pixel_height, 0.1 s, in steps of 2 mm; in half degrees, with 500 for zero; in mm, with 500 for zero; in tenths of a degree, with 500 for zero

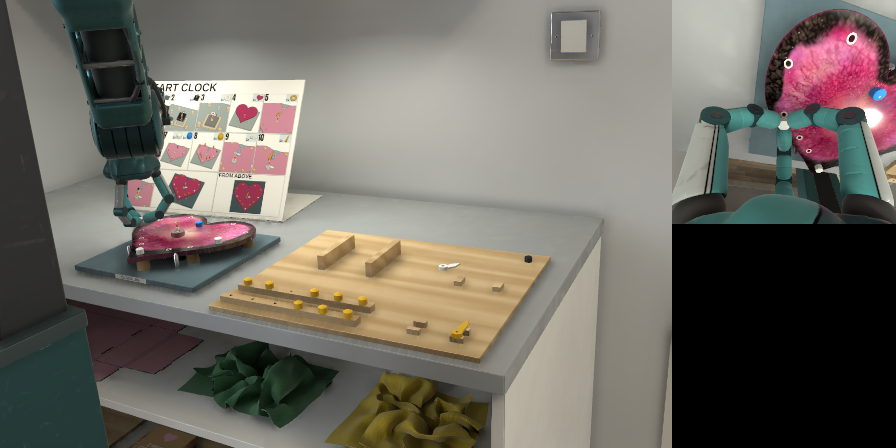R -388 401 1269, 0 100 0, 70 0 -72, 10, tips 0 -14 136, 11 7 136, -11 6 135. Base. Camera 1314, -2 32 95, 100 7 0

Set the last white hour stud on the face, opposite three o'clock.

R140223456500500500490t500501499i498497498m502497499 B500500500
